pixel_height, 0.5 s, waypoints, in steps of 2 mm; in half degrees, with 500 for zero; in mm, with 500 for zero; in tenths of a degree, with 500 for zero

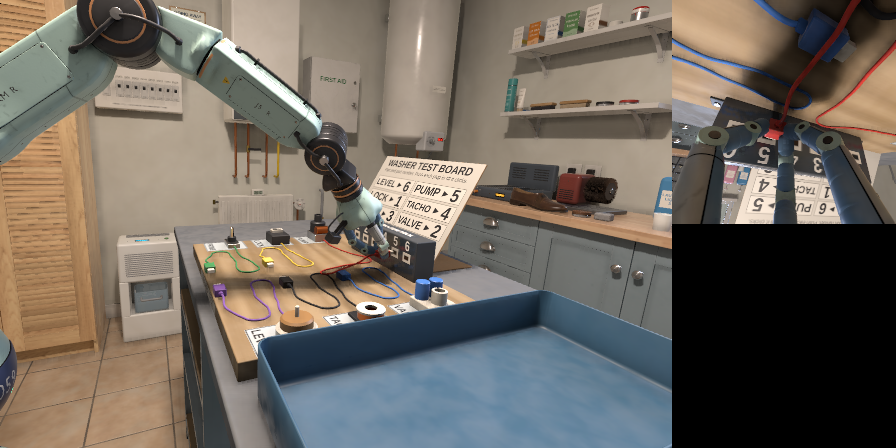R 98 211 769, 45 81 37, -39 -19 90, 10, tips 0 -26 146, 8 2 146, -1 4 144. Base. Camera 1116, 1 21 98, 100 -5 0

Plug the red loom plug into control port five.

R378247452499500499519t500530484i464482466m529481469 B500500500
